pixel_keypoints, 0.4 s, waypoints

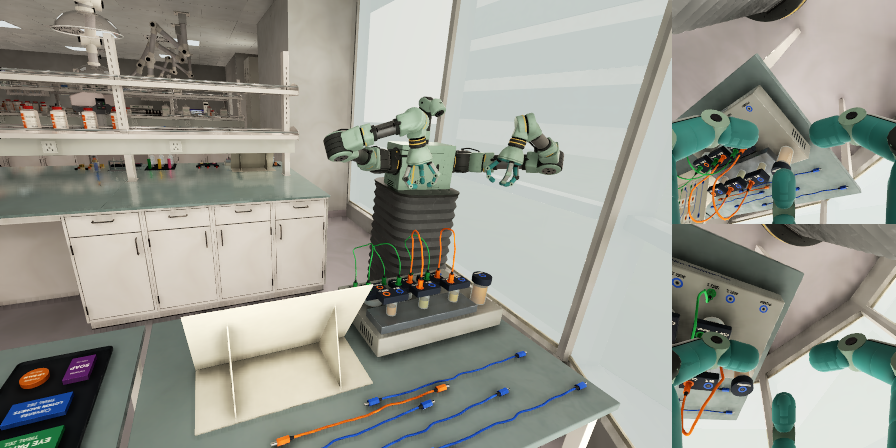R 321 -141 1218, 21 90 39, 94 -29 16, 40, tips 0 -28 133, 24 14 133, -24 14 133. L 649 -157 1304, -29 92 25, 92 20 33, 40, tips 0 28 133, 24 -14 132, -24 -14 133. Base. Camera 658, 4 -94 -33

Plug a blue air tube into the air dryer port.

R580395498578445499590440498t500500500i500500500m500500500 L673396498665441497655437500t500500500i500500500m500500500 B500499500
